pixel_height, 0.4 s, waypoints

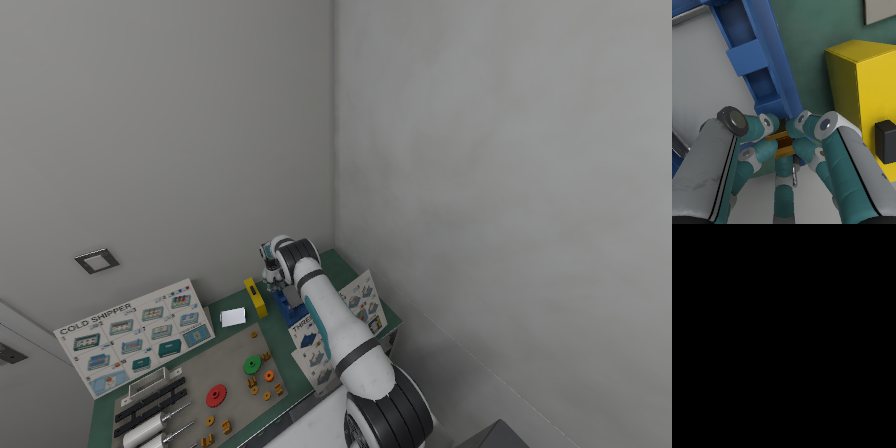R -293 910 701, -6 100 4, -78 -7 62, 23, tips 0 -21 147, 16 -5 146, 10 13 146, -12 17 147, -14 -4 145. Base. Camera 1033, 0 60 80, 100 0 0

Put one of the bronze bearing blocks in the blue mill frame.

R275285123500500500503t500498500i501500500m501501500r499502501l499500500 B500500500
